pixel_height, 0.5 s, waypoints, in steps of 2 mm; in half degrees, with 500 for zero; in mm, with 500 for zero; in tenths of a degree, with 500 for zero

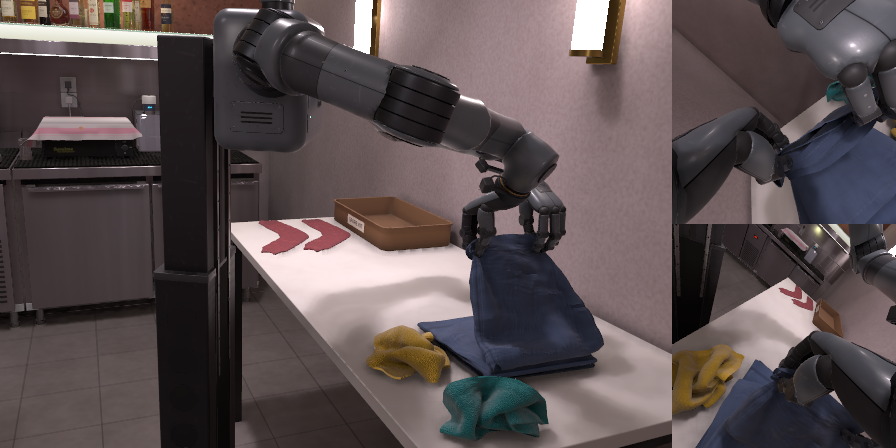R 290 335 1132, 0 100 0, -39 0 92, 0, tips 15 45 121, 25 58 124, 6 59 125, -13 54 122. L 422 334 1189, 2 100 -4, -40 4 91, 2, tips 17 -41 121, 25 -59 124, 6 -60 125, -13 -53 122. Base. Camera 1367, 1 25 97, 100 -4 0

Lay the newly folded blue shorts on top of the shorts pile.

R442290456500500500500t506525487i498481492m500490496r500499500 L497283456501500500498t504473487i498520491m500510496r500500500 B500500500
